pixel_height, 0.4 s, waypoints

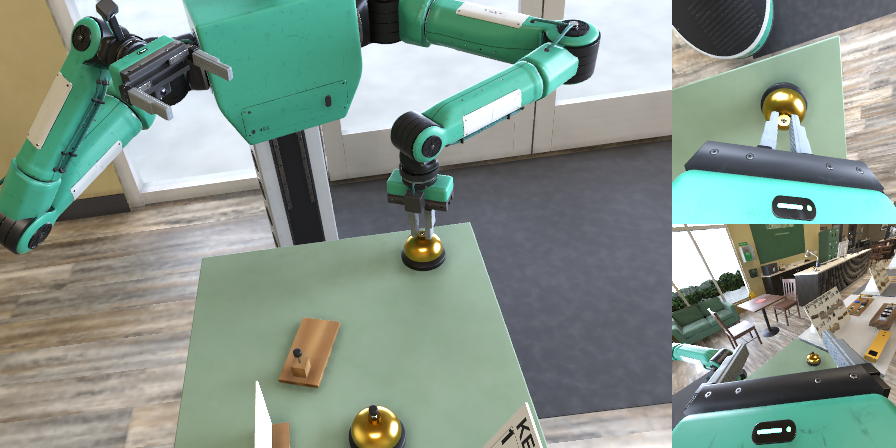R -257 424 856, 78 17 -60, -61 3 -79, 110. L 64 813 955, 0 100 0, 92 0 -39, 17. Camera 878, -8 63 77, 99 12 0

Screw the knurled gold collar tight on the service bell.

R195090454 L421230065500542500515
